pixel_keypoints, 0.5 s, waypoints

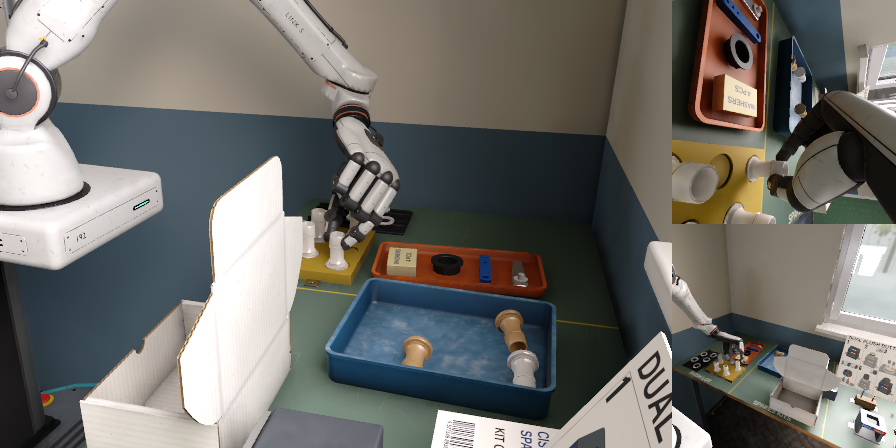R 9 18 1074, -45 89 -9, 65 25 -72, 8, tips 20 45 176, 22 85 178, 10 64 89, -15 61 80, -31 59 72. Base. Camera 478, 0 -93 -36

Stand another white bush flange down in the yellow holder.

R536420500497512502511520498t500496500i499505500m500500500r500500500l501499501
